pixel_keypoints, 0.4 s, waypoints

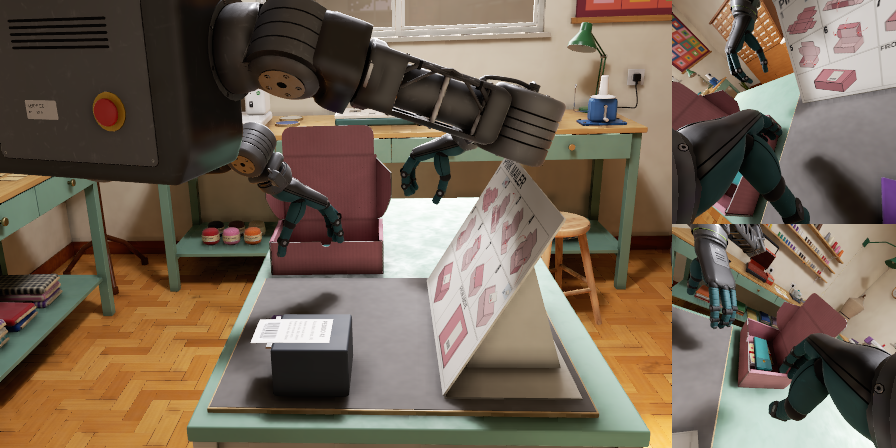R 177 -62 1379, -11 91 40, -83 -30 46, 46, tips 15 17 125, 21 78 125, 4 77 125, -12 78 122. L -47 39 1277, 3 95 31, -82 20 -53, 96, tips 15 16 121, 21 -110 122, 4 -110 123, -13 -111 120. Base. Camera 1362, -3 -95 -31

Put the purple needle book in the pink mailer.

R595369500t500500500m500499499r500500500 L459475438430575458494566423t500500501i500499501m500500500r500500500 B500500500
